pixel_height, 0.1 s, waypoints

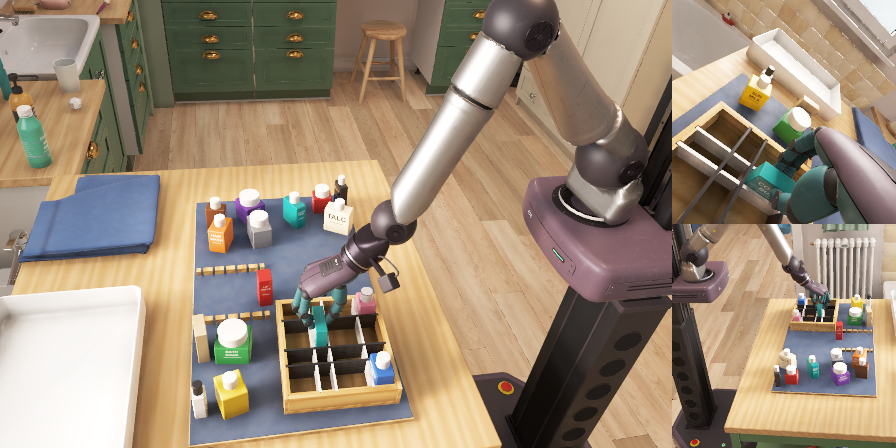R 15 778 693, -2 100 0, -98 -2 -17, 16, tips 15 32 124, 23 62 125, 6 62 125, -10 43 56, -22 42 51. Base. Camera 872, 4 63 78, 100 -6 0

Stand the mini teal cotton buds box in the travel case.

R319319091500500500486t500510497i500495498m500494497r501499501l501499501 B501500500
